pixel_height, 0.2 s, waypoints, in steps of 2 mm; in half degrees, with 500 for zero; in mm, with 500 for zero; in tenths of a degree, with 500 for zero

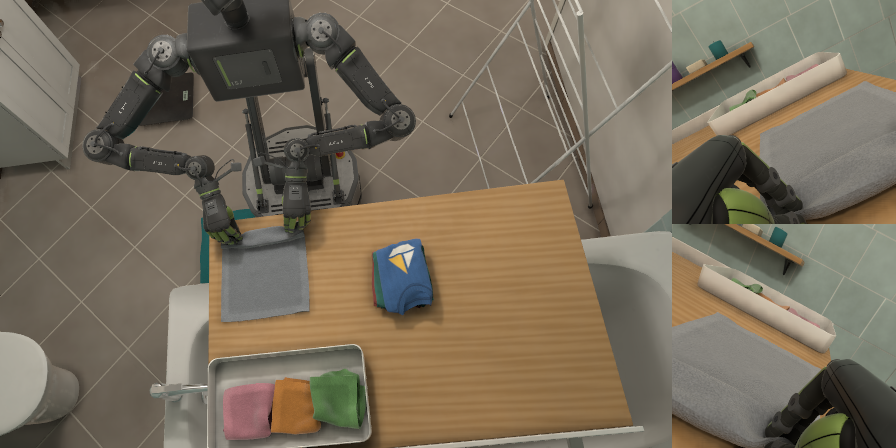R -438 1370 531, 27 90 -33, 11 -37 -92, 1, tips 16 36 125, 22 51 126, 4 53 127, -13 48 123, -28 49 110. L -286 1370 555, -19 91 -38, -11 36 93, 0, tips 18 -38 126, 22 -53 126, 8 -52 126, -13 -47 121, -28 -49 109. Base. Camera 2248, -10 92 38, 99 11 0

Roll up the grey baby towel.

R236235440500500500499t504541478i497477488m501486492r500498499l500501500 L289225439500500500500t503457476i496524488m496512493r500499500l500499500 B500500500
